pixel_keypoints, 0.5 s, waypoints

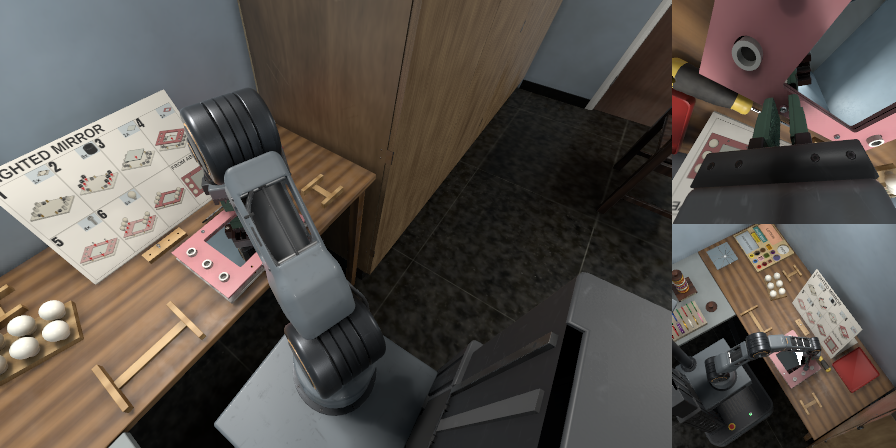R -286 -56 822, 0 61 79, 20 78 -60, 15. Base. Head -55 53. Camera 1454, 0 -61 -80

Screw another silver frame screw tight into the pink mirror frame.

R382419501389467490401469511 B500500500 E500500
